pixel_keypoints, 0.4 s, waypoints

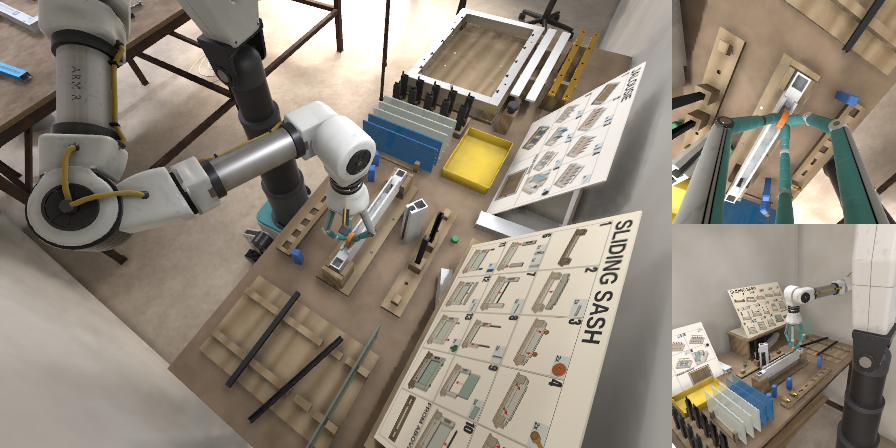R 32 27 762, 6 50 86, -83 -46 33, 6, tips 0 -12 199, 6 5 198, -5 5 198. Base. Camera 1590, -7 -50 -86

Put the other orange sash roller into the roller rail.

R511475502516519503509514500t500508497i495495498m504493498
